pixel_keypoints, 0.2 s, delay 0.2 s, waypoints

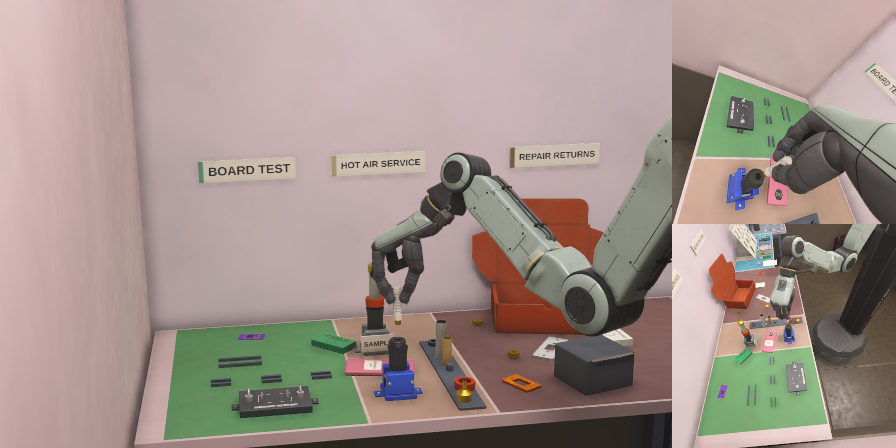R 115 130 1673, 3 97 25, -91 -8 41, 5, tips 20 43 148, 30 67 150, 8 68 150, -14 52 68. Camera 733, -2 -97 -24

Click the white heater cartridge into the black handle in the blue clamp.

R560515501566609502555607501t501515495i499493497m499492496r500500500
